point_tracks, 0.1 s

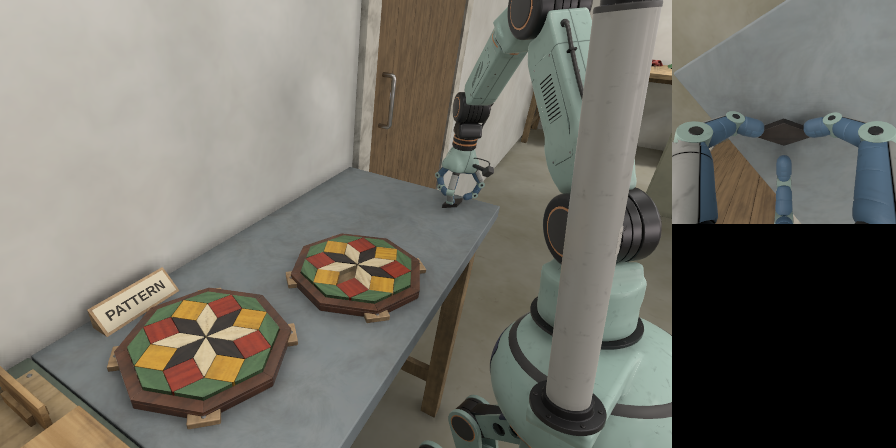R 324 -68 1174, -3 87 50, -100 -1 -4, 48, tips 0 -32 133, 28 16 133, -28 16 133. Base. Camera 525, 3 -87 -49
0: (460.6, 157.1, 1.114)
1: (465.1, 198.5, 1.175)
2: (440.7, 198.2, 1.172)
3: (0.000, -0.032, 0.133)
4: (0.028, 0.016, 0.133)
5: (-0.028, 0.016, 0.133)
base: (0.000, 0.000, 0.000)

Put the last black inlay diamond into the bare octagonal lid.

0: (460.3, 158.5, 1.116)
1: (463.8, 199.8, 1.177)
2: (441.4, 199.5, 1.174)
3: (0.000, -0.027, 0.133)
4: (0.024, 0.014, 0.133)
5: (-0.024, 0.014, 0.132)
